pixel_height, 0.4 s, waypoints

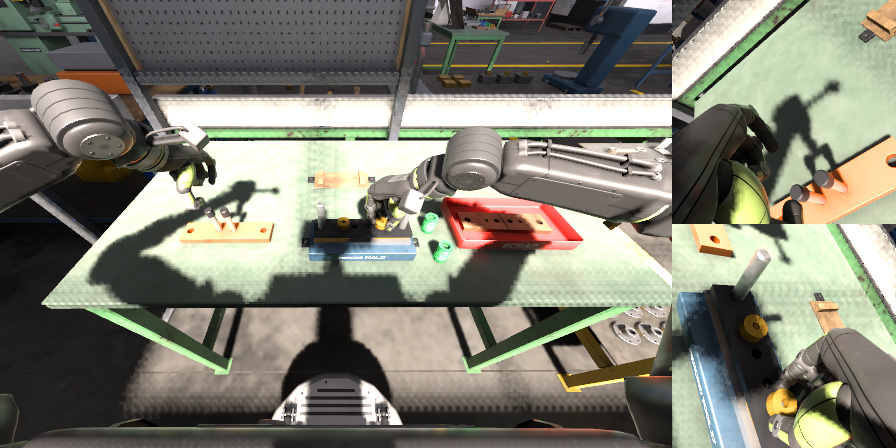R 98 361 329, 0 100 -1, -68 0 73, 19, tips 10 30 124, 17 63 125, 2 64 125, -12 57 122, -28 59 109. L -267 307 359, 0 100 0, 2 0 -100, 31, tips 16 -16 107, 16 -79 108, 6 -43 74, -10 -41 66, -22 -39 60. Base. Head 0 48. Camera 438, 0 74 67, 100 0 0

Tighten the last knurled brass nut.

R380220079501520499485t510541480i503474489m502487495r500501500 L207194131500500500501t500500500i500499500m500501500r500500500l500500500 B500500500 E500499
